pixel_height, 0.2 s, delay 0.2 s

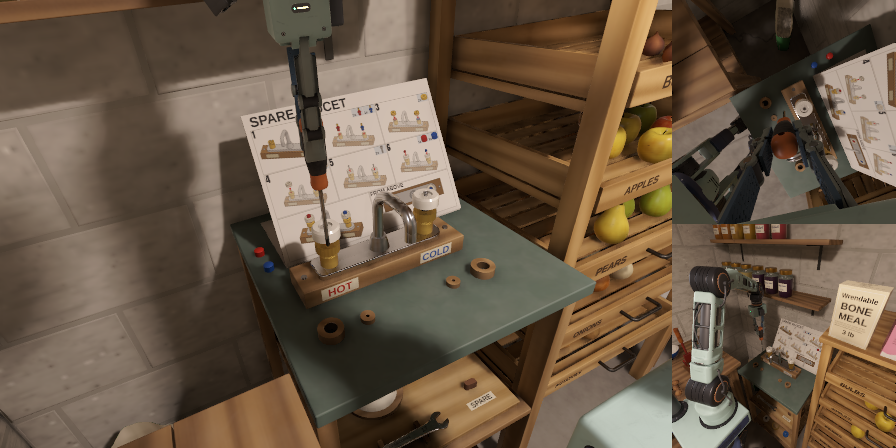R -47 176 486, 0 100 1, -23 -1 97, 31. Base. Camera 474, -4 54 84, 100 8 0

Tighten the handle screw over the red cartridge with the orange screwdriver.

R310117320500411500469 B500500500
